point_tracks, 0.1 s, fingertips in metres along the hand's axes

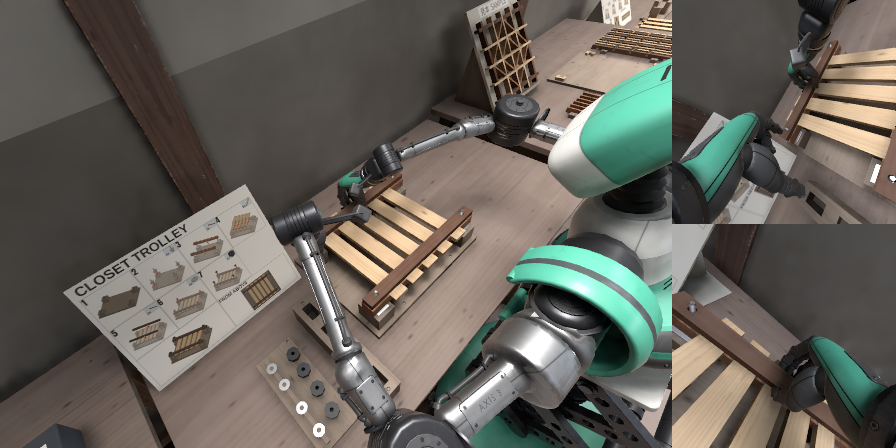R 47 -50 927, 9 68 73, -76 -43 49, 25, tips 15 26 125, 21 66 126, 4 65 125, -13 63 122, -28 61 109. L -39 51 698, 10 67 74, 15 72 -68, 59, tips 15 4 125, 15 -98 126, 6 -44 74, -10 -40 66, -21 -39 60. Base. Camera 758, -10 -67 -73
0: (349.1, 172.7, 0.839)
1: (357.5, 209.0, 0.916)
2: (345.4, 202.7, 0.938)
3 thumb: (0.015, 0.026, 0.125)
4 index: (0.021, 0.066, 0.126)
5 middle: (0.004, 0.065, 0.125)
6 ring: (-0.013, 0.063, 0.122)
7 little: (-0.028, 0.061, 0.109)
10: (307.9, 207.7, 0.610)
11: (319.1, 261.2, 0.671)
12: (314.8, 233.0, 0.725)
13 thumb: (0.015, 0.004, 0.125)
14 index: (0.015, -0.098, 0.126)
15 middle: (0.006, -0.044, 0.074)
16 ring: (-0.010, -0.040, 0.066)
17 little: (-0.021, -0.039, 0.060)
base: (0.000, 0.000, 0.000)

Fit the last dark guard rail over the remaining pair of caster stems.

0: (349.1, 172.6, 0.839)
1: (355.4, 207.8, 0.919)
2: (347.4, 203.7, 0.934)
3 thumb: (0.014, 0.050, 0.117)
4 index: (0.020, 0.050, 0.121)
5 middle: (0.004, 0.059, 0.123)
6 ring: (-0.012, 0.060, 0.121)
10: (307.9, 207.6, 0.610)
11: (319.4, 263.4, 0.667)
12: (314.6, 231.2, 0.729)
13 thumb: (0.016, 0.012, 0.123)
14 index: (0.016, -0.105, 0.123)
16 ring: (-0.010, -0.041, 0.066)
